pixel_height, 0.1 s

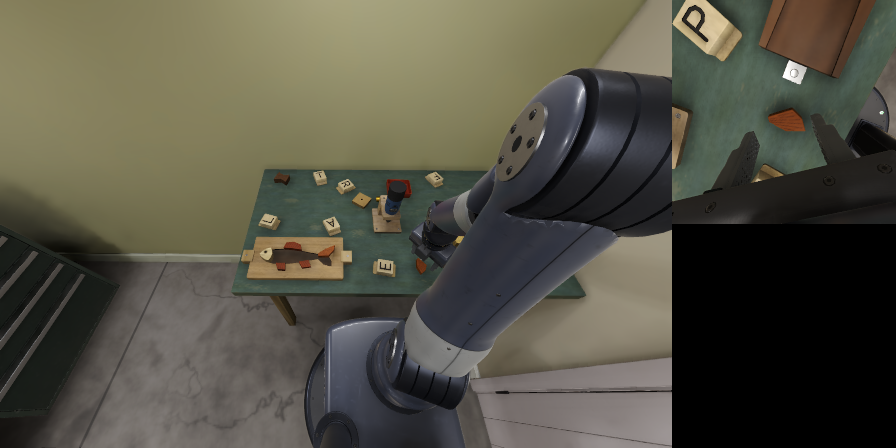R 257 617 321, 11 99 9, 62 1 -79, 60. Base. Camera 673, 0 81 58, 100 0 0

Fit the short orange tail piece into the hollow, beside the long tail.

R423259045 B500500500
